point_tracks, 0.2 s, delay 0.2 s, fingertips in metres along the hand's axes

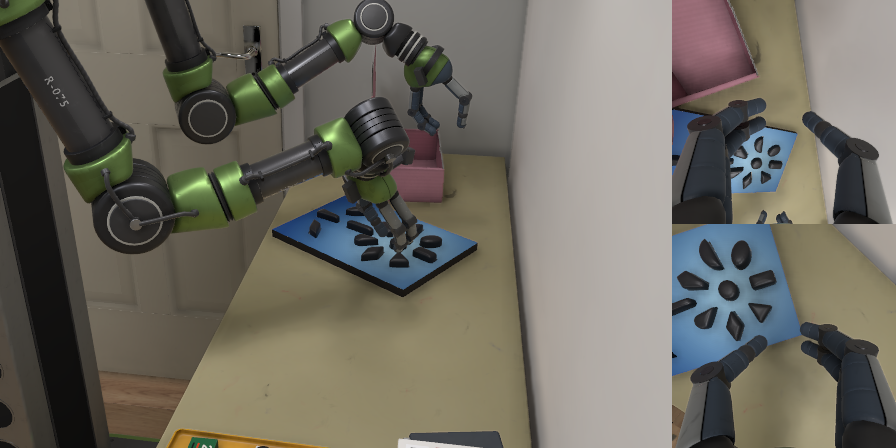R 91 17 1247, 34 75 57, 57 32 -76, 36, tips 0 -27 145, 12 26 146, -12 26 147. L 209 -192 1459, 37 80 47, 84 -7 -54, 40, tips 0 29 146, 12 -28 146, -12 -28 147. Base. Camera 1487, 0 -89 -46
0: (367.8, 175.6, 1.179)
1: (380.2, 228.0, 1.269)
2: (401.8, 239.5, 1.226)
3 thumb: (0.000, -0.027, 0.145)
4 index: (0.012, 0.026, 0.146)
5 middle: (-0.012, 0.026, 0.147)
10: (425.3, 65.0, 1.402)
11: (459.7, 119.5, 1.442)
12: (430.7, 123.9, 1.475)
13 thumb: (0.000, 0.029, 0.146)
14 index: (0.012, -0.028, 0.146)
15 middle: (-0.012, -0.028, 0.147)
base: (0.000, 0.000, 0.000)

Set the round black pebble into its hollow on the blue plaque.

done
